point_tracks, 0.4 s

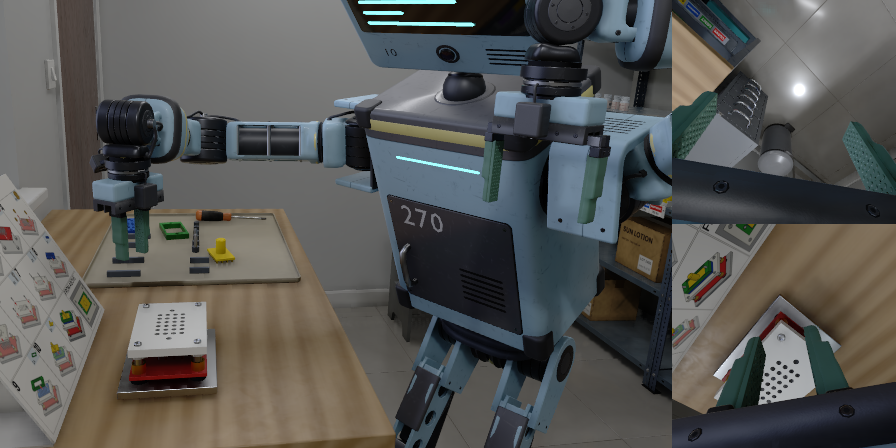R -337 41 1034, -4 96 27, 43 -23 88, 35. L 232 -26 723, -5 96 26, 70 22 -68, 110. Base. Camera 491, 5 -96 -26
0: (127.8, 176.7, 1.002)
1: (119.1, 252.4, 1.010)
2: (142.9, 243.7, 1.058)
10: (549.3, 94.7, 0.692)
11: (589.8, 211.9, 0.679)
12: (486.7, 189.9, 0.768)
base: (0.000, 0.000, 0.000)

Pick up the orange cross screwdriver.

0: (119.5, 161.5, 1.059)
1: (118.2, 234.4, 1.061)
2: (128.0, 224.8, 1.120)
10: (549.3, 94.6, 0.691)
11: (589.9, 211.8, 0.679)
12: (486.8, 189.8, 0.767)
